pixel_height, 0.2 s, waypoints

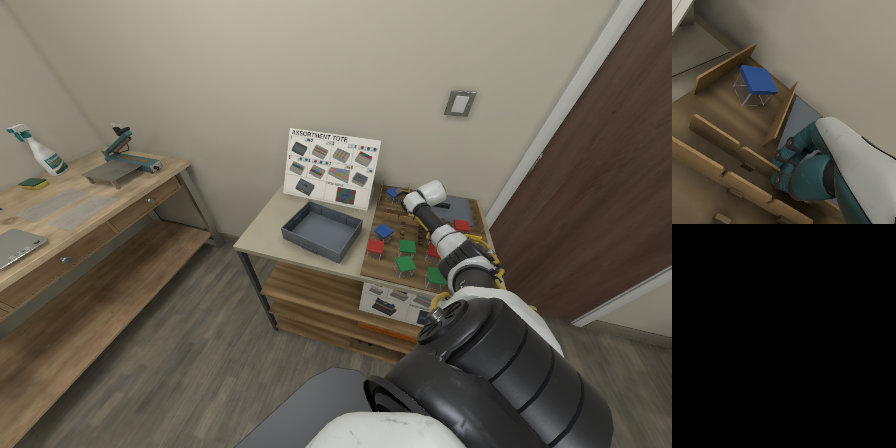R 329 617 704, 2 100 7, 27 -7 96, 0, tips 15 40 125, 25 55 126, 6 55 127, -10 40 66, -21 39 60. Base. Head -40 43. Camera 661, 0 69 72, 100 -1 0

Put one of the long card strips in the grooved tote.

R414210057500500500499t501509496i498497498m500497497r500500498l500500498 B500500500
